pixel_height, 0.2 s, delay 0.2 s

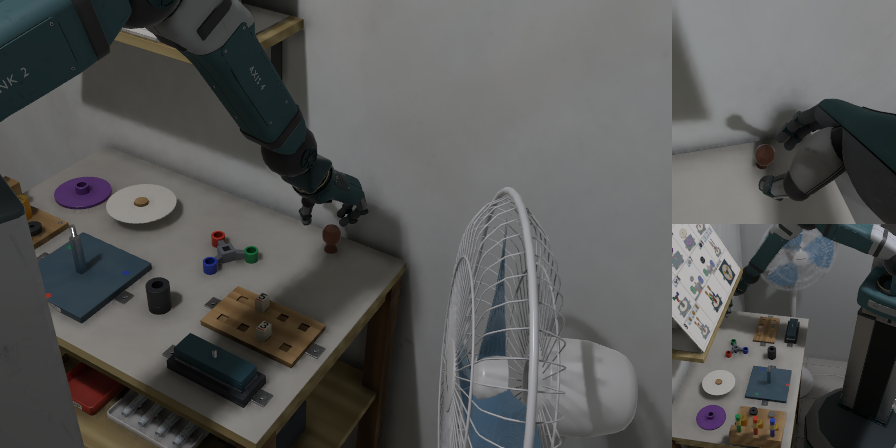R 14 697 977, -23 92 33, 94 11 33, 47, tips 15 16 124, 23 78 125, 6 77 125. Camera 785, 3 59 81, 100 -4 0

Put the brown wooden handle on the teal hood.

R334211082504508505499t500500500i500500500m500500500
